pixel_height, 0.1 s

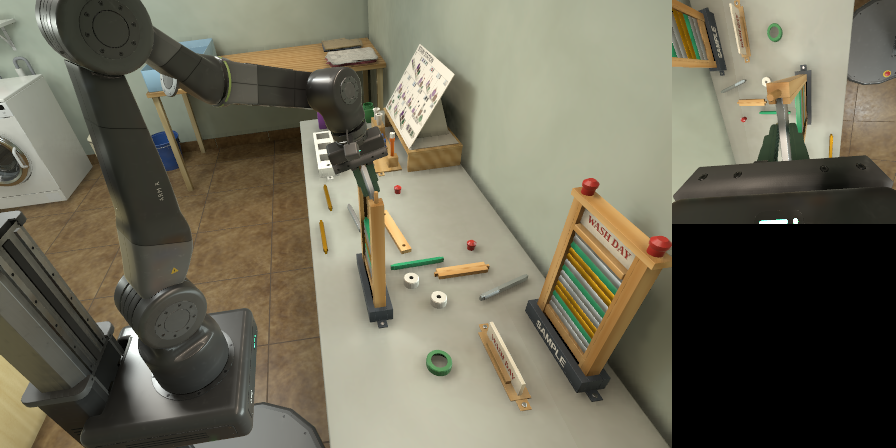R 31 462 701, 25 97 3, -96 25 -11, 14. Base. Camera 814, -6 62 78, 100 9 0

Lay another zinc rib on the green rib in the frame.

R370202313500500500486 B500500500
